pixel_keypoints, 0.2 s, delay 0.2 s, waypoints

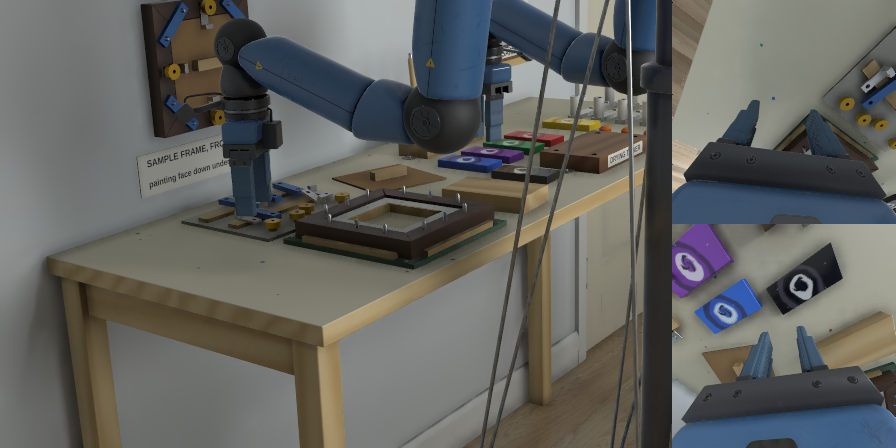R 262 -161 1970, 6 96 28, 53 21 -82, 36. L -118 -34 1613, 6 96 28, 22 -29 93, 66. Base. Camera 500, -6 -96 -28

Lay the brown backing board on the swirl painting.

R643261500 L412341499427452499409476499 B500500500
